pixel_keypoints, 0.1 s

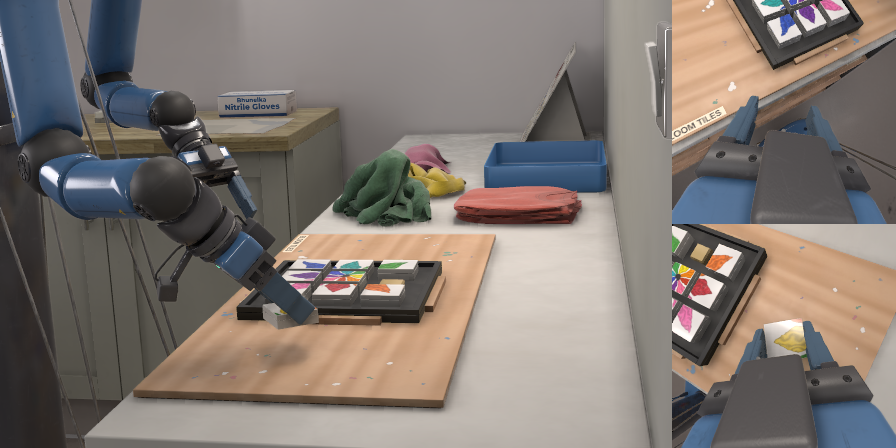R -56 100 1349, 66 63 41, 39 18 -90, 53. L -177 -16 1791, 48 80 -37, -77 18 -61, 70. Base. Camera 459, -5 -98 -22

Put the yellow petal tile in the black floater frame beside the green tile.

R394511517458593506468612510 L362401500 B500500500
